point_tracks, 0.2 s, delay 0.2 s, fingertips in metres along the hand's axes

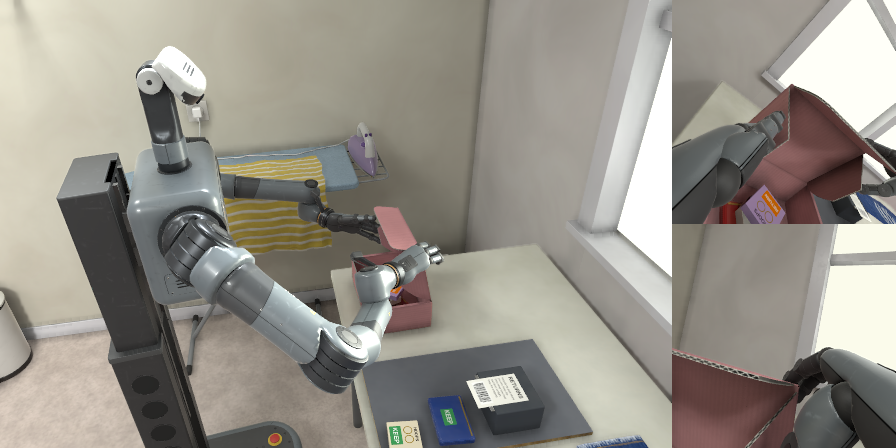R 213 100 1349, 31 22 93, 77 -63 -11, 69, tips 17 4 124, 27 89 125, 6 90 125, -16 90 121. L 67 49 1522, 27 65 -72, -96 11 -26, 27, tips 59 -103 74, 33 -140 100, 6 -153 101, -22 -142 100. Base. Camera 1034, -5 -85 -53
0: (407.9, 253.7, 1.238)
1: (402.7, 271.8, 1.353)
2: (429.4, 250.6, 1.344)
3 thumb: (0.017, 0.004, 0.124)
4 index: (0.027, 0.089, 0.125)
5 middle: (0.006, 0.090, 0.125)
6 ring: (-0.016, 0.090, 0.121)
10: (346.2, 213.9, 1.608)
11: (350.1, 240.4, 1.516)
12: (365.0, 238.6, 1.528)
13 thumb: (0.059, -0.103, 0.074)
14 index: (0.033, -0.140, 0.100)
15 middle: (0.006, -0.153, 0.101)
16 ring: (-0.022, -0.142, 0.100)
base: (0.000, 0.000, 0.000)

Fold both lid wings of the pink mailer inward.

0: (407.7, 253.5, 1.238)
1: (402.6, 271.6, 1.354)
2: (429.8, 250.4, 1.344)
3 thumb: (0.018, 0.003, 0.124)
4 index: (0.028, 0.089, 0.125)
5 middle: (0.006, 0.089, 0.125)
10: (347.0, 213.7, 1.609)
11: (350.5, 240.3, 1.517)
12: (365.6, 238.5, 1.528)
13 thumb: (0.058, -0.104, 0.074)
14 index: (0.033, -0.143, 0.095)
15 middle: (0.006, -0.152, 0.102)
16 ring: (-0.022, -0.144, 0.096)
